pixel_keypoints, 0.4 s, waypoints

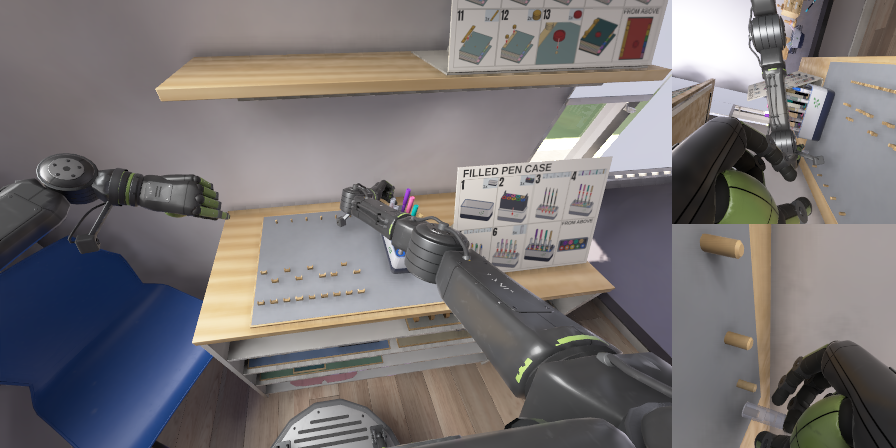R 199 -67 820, 85 32 41, -6 -72 69, 14, tips 19 23 125, 21 63 123, 5 43 114, -9 34 64, -20 35 59. L -257 -23 525, 36 17 92, -93 -1 37, 5, tips 22 -31 124, 21 -64 125, 5 -37 69, -9 -34 64, -20 -36 59. Base. Camera 585, 0 -70 -72

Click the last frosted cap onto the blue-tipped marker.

R528450500558477495554464504t500500500i500500500m500502500r500500500l501499501 L327461501380483499386483503t500500500i501500500m500500500r500501500l501500501 B500500500
